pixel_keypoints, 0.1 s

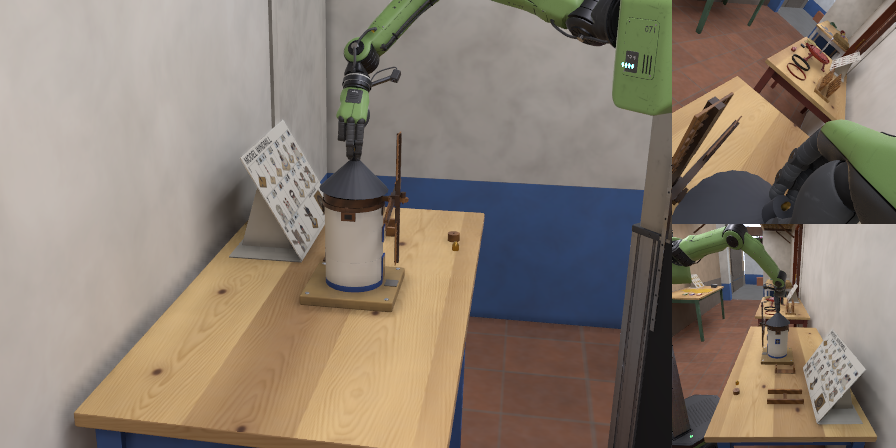R 42 -158 1963, -7 94 33, -16 32 -93, 14, tips 15 31 124, 24 61 125, 7 60 125, -10 43 56. Base. Camera 1643, 0 -94 -34

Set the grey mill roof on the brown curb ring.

R522312500519390497518394503t501515495i498491497m499494498r500499501 B500500500
